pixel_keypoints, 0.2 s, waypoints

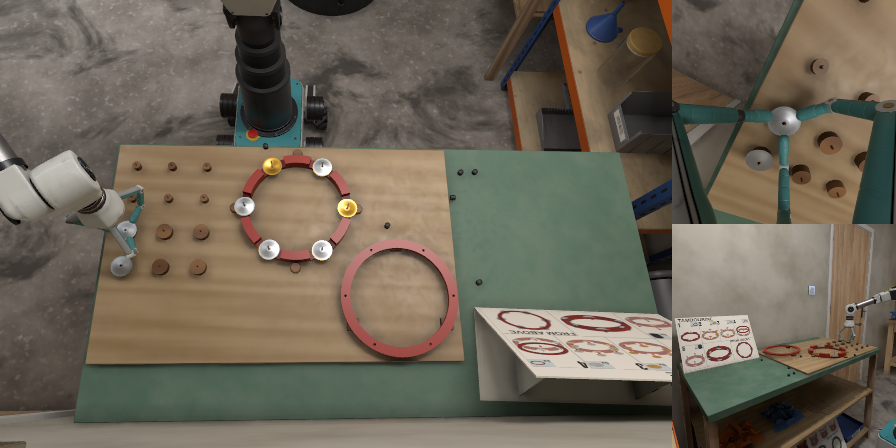R -461 22 1043, -6 33 94, 100 1 6, 35, tips 0 -23 166, 22 12 166, -21 12 166. Base. Camera 1020, 6 -33 -94

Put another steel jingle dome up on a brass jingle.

R269477467282506471301505470t500501500i497498499m502499499
